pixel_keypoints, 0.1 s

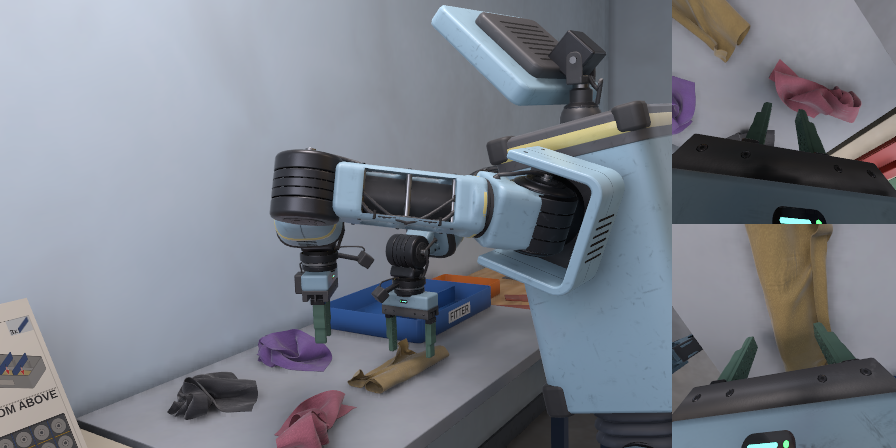R 159 262 1518, 5 99 14, -80 -5 60, 80. L -24 200 1321, 5 99 15, -16 15 -97, 34. Base. Camera 534, -5 -99 -14

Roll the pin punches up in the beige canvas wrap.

R573607499595695498555685498 B500500500
